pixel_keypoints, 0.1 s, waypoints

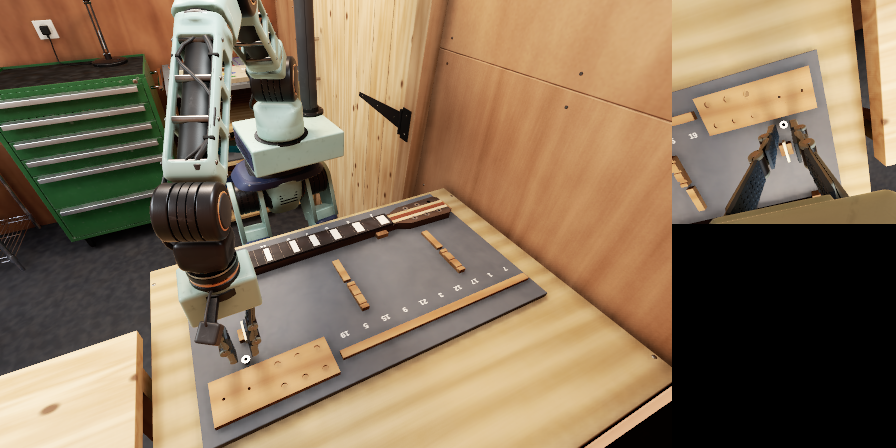R -156 203 542, 0 77 64, -91 26 -31, 22. Base. Camera 561, -1 -77 -64

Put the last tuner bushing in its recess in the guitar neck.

R390621510417680508395692511 B500500500
